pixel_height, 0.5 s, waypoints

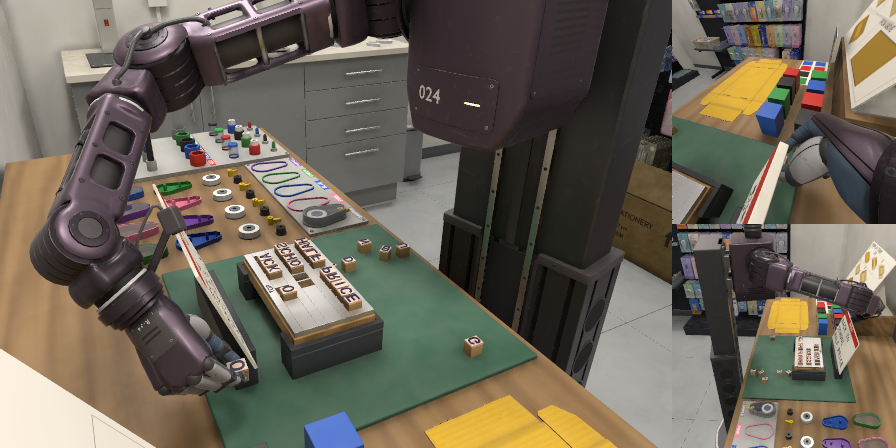R -107 392 425, 49 76 44, 43 22 -87, 4, tips 13 27 105, 13 51 106, 6 37 54, -8 35 48, -18 34 44. Base. Camera 491, 0 46 89, 100 0 0

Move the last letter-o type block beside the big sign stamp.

R299331167504501500496t502515495i502486495m500501499r499502498l500500500 B500500500
